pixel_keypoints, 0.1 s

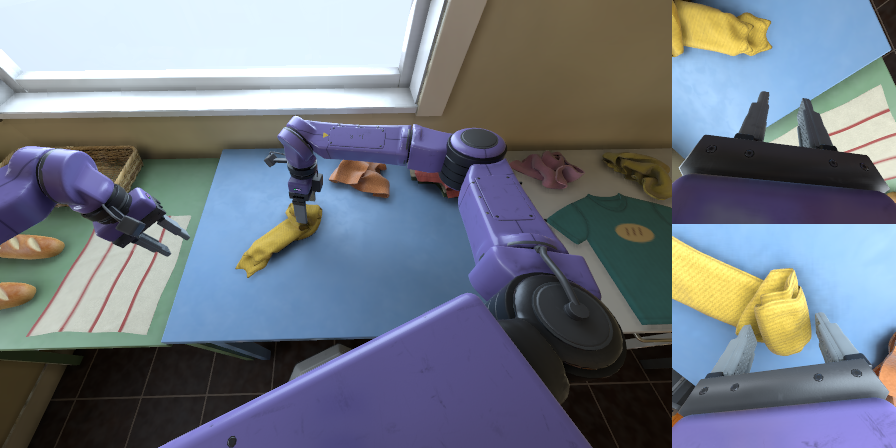R -83 -46 693, -3 65 76, 20 -74 64, 77. L -348 37 534, 26 51 82, -70 68 -20, 39. Base. Head -24 57. Camera 1432, 0 -54 -84

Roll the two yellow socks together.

R467429527466498522475463522 L283478500 B500500500
